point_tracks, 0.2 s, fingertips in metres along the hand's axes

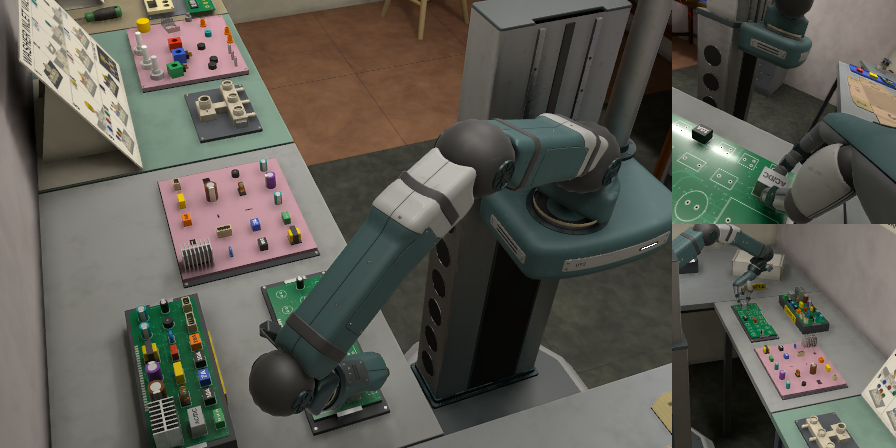R 25 235 1039, -8 44 90, 95 -23 20, 5, tips 17 32 124, 17 59 126, 7 45 63. Base. Camera 909, 0 -74 -67
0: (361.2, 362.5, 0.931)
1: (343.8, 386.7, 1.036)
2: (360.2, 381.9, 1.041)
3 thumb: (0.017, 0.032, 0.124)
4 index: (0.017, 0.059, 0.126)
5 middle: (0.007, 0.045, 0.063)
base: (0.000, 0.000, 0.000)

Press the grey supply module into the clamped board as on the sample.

0: (361.4, 361.6, 0.930)
1: (345.6, 385.3, 1.036)
2: (358.6, 381.5, 1.040)
3 thumb: (0.017, 0.048, 0.119)
4 index: (0.019, 0.043, 0.120)
5 middle: (0.007, 0.045, 0.062)
